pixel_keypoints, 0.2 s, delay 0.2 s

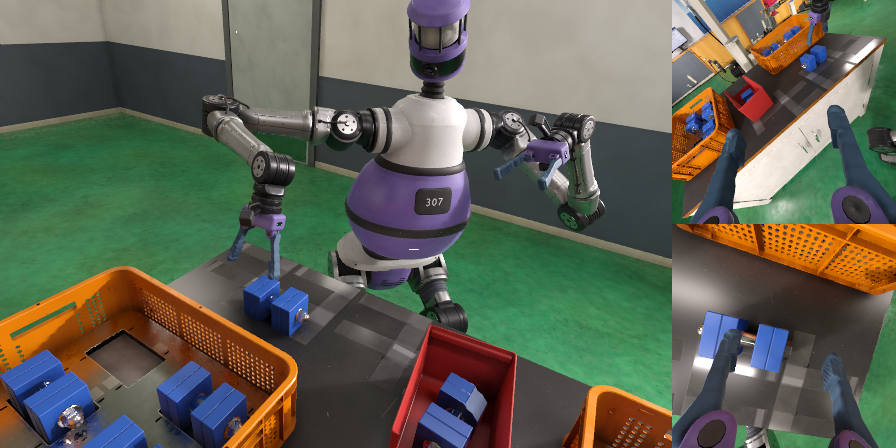R -178 86 861, -24 95 19, -85 -30 43, 100. L 420 -105 914, -75 61 -26, -52 -28 81, 100. Camera 622, 6 -88 -48

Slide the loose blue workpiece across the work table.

R425500506 L713386500
